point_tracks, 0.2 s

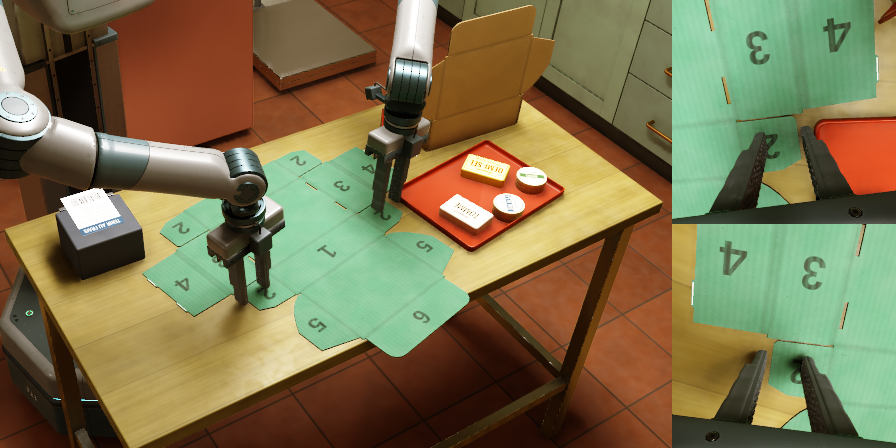R -144 111 1573, 0 70 71, 69 -52 51, 40. L 98 -48 1773, -12 79 60, 68 -38 63, 40. Base. Camera 1148, 6 -75 -66
0: (246.2, 239.1, 1.488)
1: (238.2, 297.1, 1.558)
2: (263.9, 277.7, 1.588)
10: (395.4, 146.3, 1.701)
11: (395.3, 192.9, 1.792)
12: (375.4, 204.0, 1.754)
base: (0.000, 0.000, 0.000)

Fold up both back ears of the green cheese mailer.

0: (246.6, 243.3, 1.494)
1: (238.8, 301.0, 1.564)
2: (264.3, 281.6, 1.594)
10: (394.6, 150.6, 1.707)
11: (394.6, 196.8, 1.798)
12: (374.7, 208.0, 1.760)
